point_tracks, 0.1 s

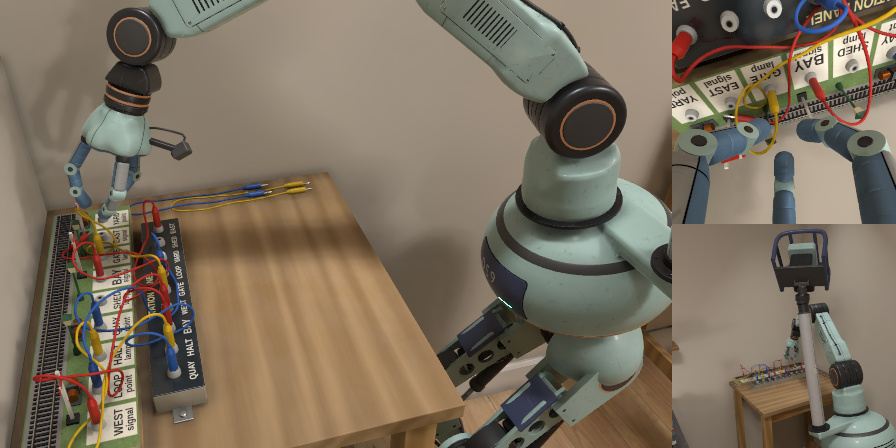R -343 -30 920, -34 88 34, -41 18 -89, 26, tips 0 -21 147, 18 11 146, -18 11 147. Base. Camera 612, 0 -83 -55
0: (119.2, 126.2, 0.880)
1: (111.9, 200.0, 0.941)
2: (88.5, 204.8, 0.900)
3: (0.000, -0.021, 0.147)
4: (0.018, 0.011, 0.146)
5: (-0.018, 0.011, 0.147)
base: (0.000, 0.000, 0.000)

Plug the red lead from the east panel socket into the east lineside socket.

0: (120.2, 129.7, 0.873)
1: (111.9, 203.6, 0.934)
2: (91.9, 210.4, 0.891)
3: (0.000, -0.021, 0.146)
5: (-0.018, 0.010, 0.147)
